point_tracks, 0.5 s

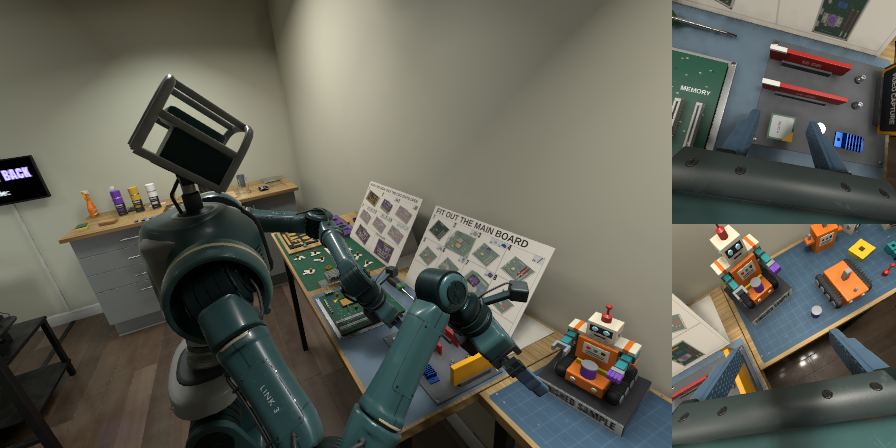R 312 233 538, 72 64 28, 5 35 -93, 110. L 172 270 836, 60 64 47, 37 30 -88, 60. Base. Camera 643, -13 -92 -36
0: (473.5, 319.5, 0.505)
1: (494.6, 332.0, 0.599)
2: (539.6, 389.4, 0.477)
10: (374.8, 299.5, 0.780)
11: (407.3, 332.0, 0.801)
12: (390.9, 314.7, 0.871)
base: (0.000, 0.000, 0.000)

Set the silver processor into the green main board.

0: (478.8, 321.1, 0.506)
1: (501.5, 338.1, 0.594)
2: (539.4, 398.3, 0.473)
10: (374.7, 300.2, 0.780)
11: (407.3, 332.7, 0.801)
12: (390.9, 315.4, 0.871)
